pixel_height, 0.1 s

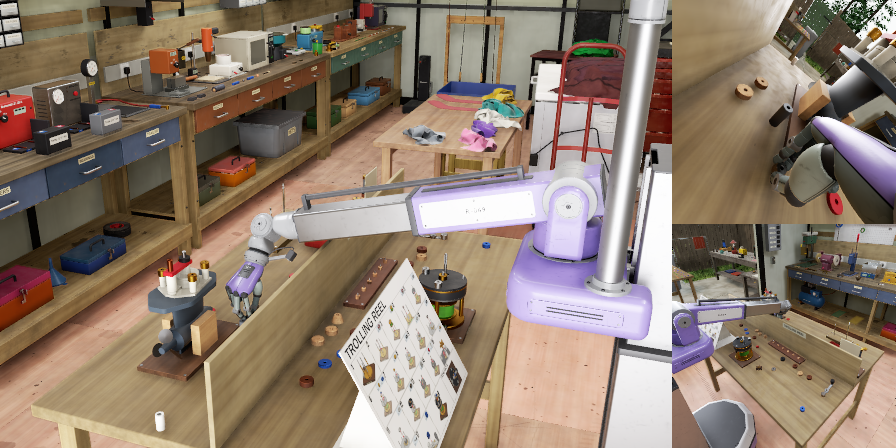R -224 891 1654, 1 100 0, -51 0 -86, 8, tips 15 34 122, 24 57 122, 5 58 122, -8 29 69, -17 30 60. Base. Camera 907, 0 36 93, 100 0 0

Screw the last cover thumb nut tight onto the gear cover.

R252307035500505501492t501514495i499494498m501494498r500499497l500500499 B500500500
